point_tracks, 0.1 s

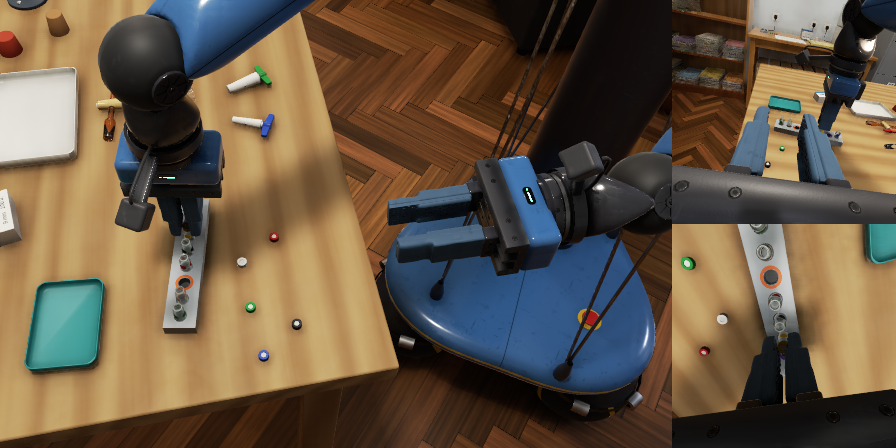R -165 -4 692, -6 56 82, -100 -1 -6, 10. L 62 5 557, -99 15 -5, -15 -82 56, 30. Camera 622, 5 -57 -82
0: (167.4, 147.0, 0.593)
1: (198.8, 219.2, 0.693)
2: (171.1, 218.9, 0.691)
10: (535.7, 209.3, 0.563)
11: (398.7, 206.4, 0.571)
12: (410.6, 252.6, 0.543)

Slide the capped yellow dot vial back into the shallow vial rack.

0: (167.4, 147.7, 0.593)
1: (197.2, 219.8, 0.693)
2: (172.6, 219.5, 0.691)
10: (535.7, 209.2, 0.564)
11: (398.7, 206.4, 0.571)
12: (410.7, 252.6, 0.543)
